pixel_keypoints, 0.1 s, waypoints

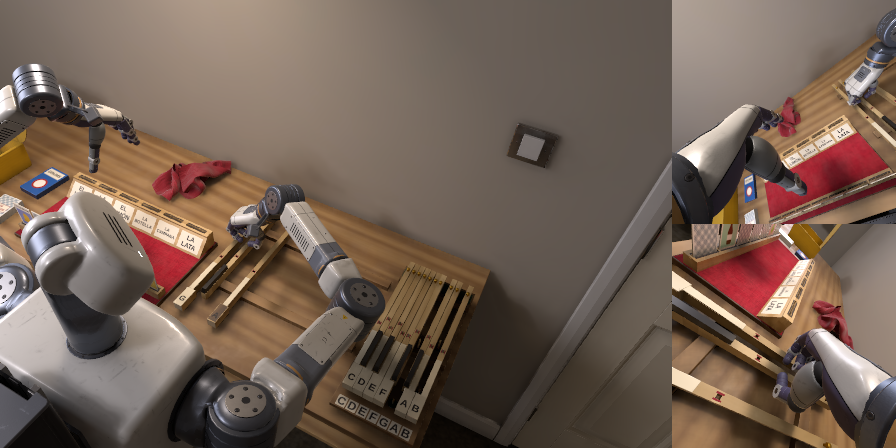R -231 51 1347, -8 70 71, -88 -38 28, 5, tips 17 32 106, 18 62 108, 6 43 74, -9 40 66, -21 39 60. L -474 -152 1118, -6 72 70, -46 60 -66, 96, tips 15 12 123, 21 -106 124, 4 -106 125, -13 -107 122, -28 -104 102. Base. Camera 1031, 6 -71 -70

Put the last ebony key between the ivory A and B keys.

R408483506413535507407531505t500500500i500500500m500500499r500500500l500500500 L265320500 B500500500
